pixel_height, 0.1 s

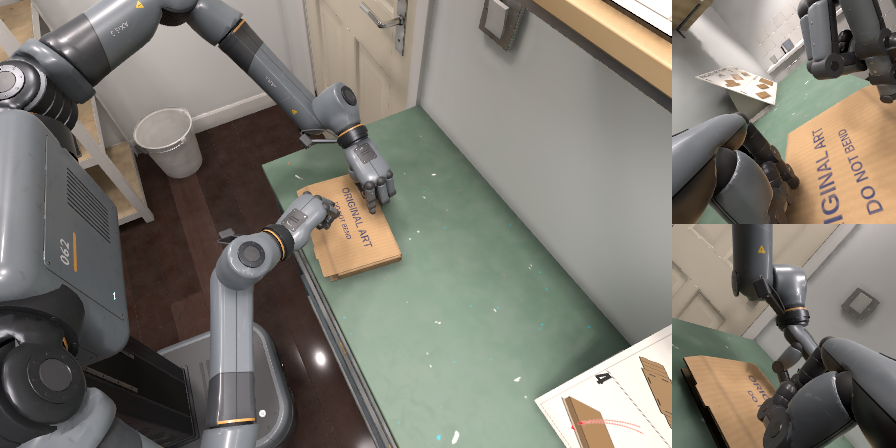R -71 684 456, 37 85 37, 52 -52 68, 0, tips 34 43 85, 22 35 118, 6 44 75, -13 40 67. L 34 715 505, 17 95 -28, -48 33 81, 0, tips 23 -44 81, 24 -50 125, 6 -44 75, -13 -40 67. Base. Camera 756, -5 84 54, 100 6 0

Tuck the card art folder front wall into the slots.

R320218070498481500500t495495495i501515506m500500500r500500500 L372207030501500501500t500499500i500503498m500500500r500500501 B500500500
